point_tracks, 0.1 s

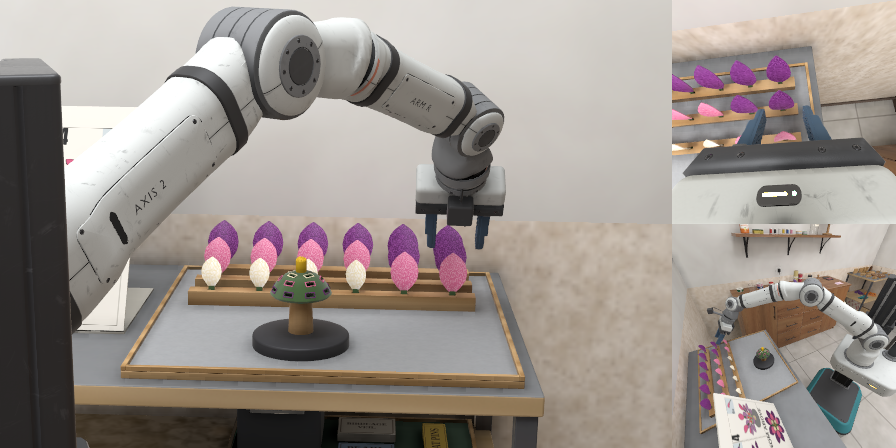R 160 18 1498, 2 64 77, 100 3 -6, 53. Camera 464, 1 -97 -23
0: (460.0, 176.5, 1.406)
1: (427.2, 235.8, 1.501)
2: (481.8, 237.5, 1.496)

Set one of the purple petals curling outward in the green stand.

0: (456.9, 181.1, 1.414)
1: (424.5, 239.7, 1.509)
2: (478.8, 241.5, 1.504)
